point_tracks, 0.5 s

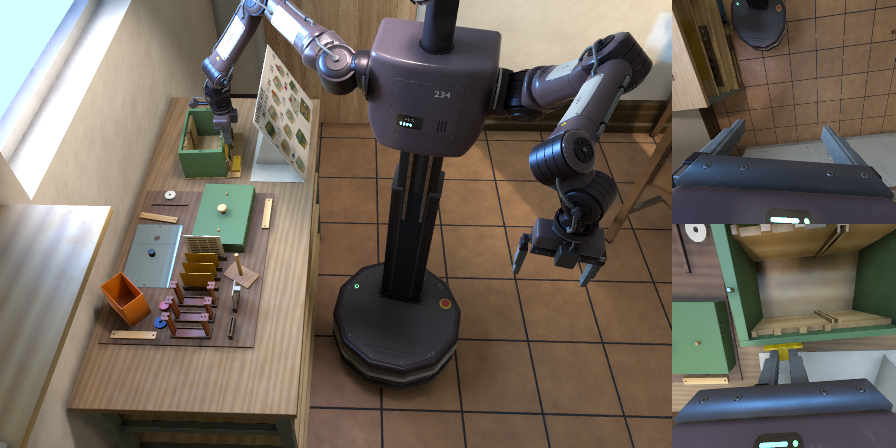R -360 -286 1877, 2 63 77, -4 -77 63, 13. L 395 90 1036, 1 63 78, 97 18 -15, 110. Base. Camera 2266, -1 -63 -77
0: (221.0, 108.9, 1.785)
1: (226.7, 140.7, 1.867)
2: (227.6, 133.9, 1.888)
10: (570.1, 231.3, 0.943)
11: (586.2, 278.6, 1.026)
12: (513.4, 265.0, 1.046)
base: (0.000, 0.000, 0.000)

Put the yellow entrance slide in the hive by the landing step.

0: (222.2, 113.3, 1.799)
1: (227.9, 144.4, 1.883)
2: (228.6, 138.1, 1.902)
10: (570.1, 231.2, 0.943)
11: (586.1, 278.5, 1.026)
12: (513.3, 265.0, 1.046)
